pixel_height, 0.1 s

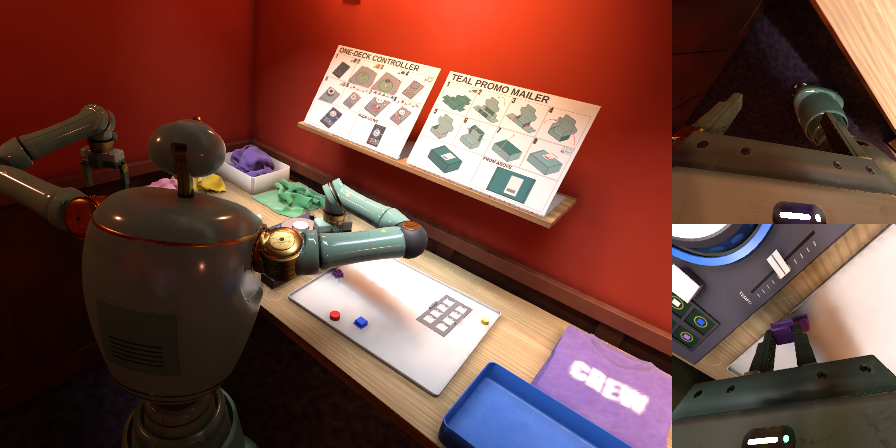R 62 744 1132, 1 100 0, 93 -1 36, 25. L -647 627 1217, -1 100 0, 98 1 -18, 110. Base. Camera 826, 5 49 87, 99 -11 0

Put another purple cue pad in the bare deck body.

R312250086500483501475 L107185199 B500500500
